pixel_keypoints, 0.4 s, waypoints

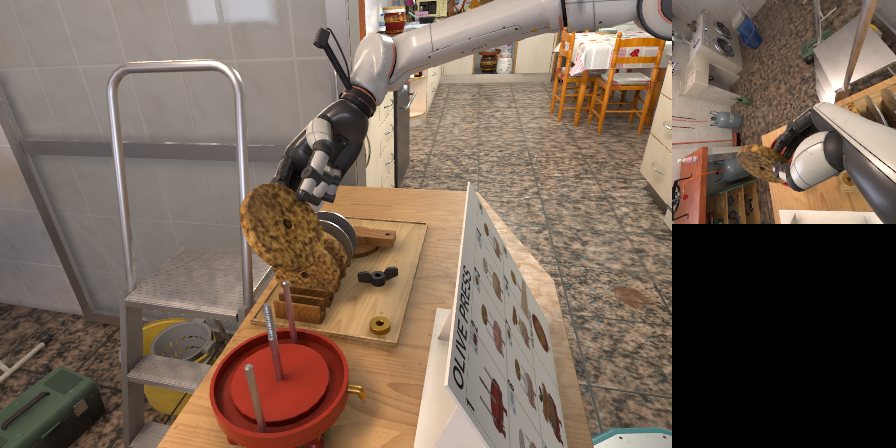R -57 -40 659, -13 73 -68, -65 45 61, 11, tips 21 50 175, 34 82 178, 9 82 177, -14 61 79, -31 59 72. Base. Camera 555, -7 -88 -47

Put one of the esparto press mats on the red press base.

R494432487463482478459496470t503528489i497486495m498487494r500500500l501499501 B500500500
